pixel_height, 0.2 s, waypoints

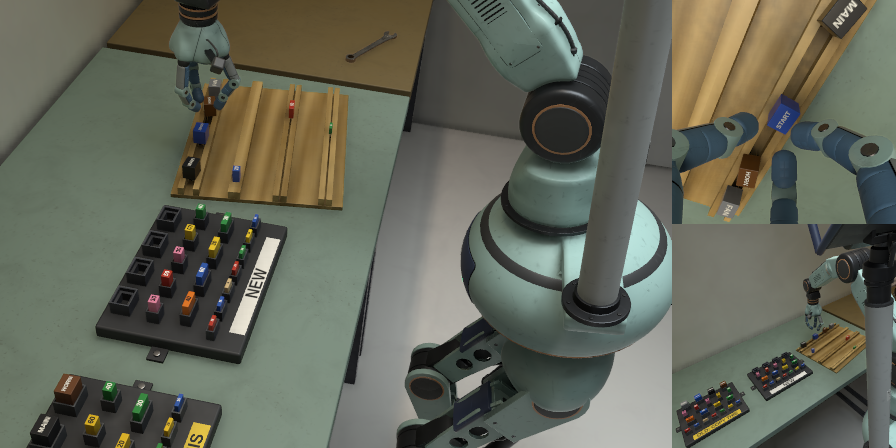R -175 754 1177, -1 100 0, -100 -1 8, 21, tips 0 -28 146, 12 7 147, -12 7 147. Base. Camera 864, 4 65 76, 100 -7 0

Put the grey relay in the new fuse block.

R204068109501500500500t500500500i500500500m499500500 B500500500
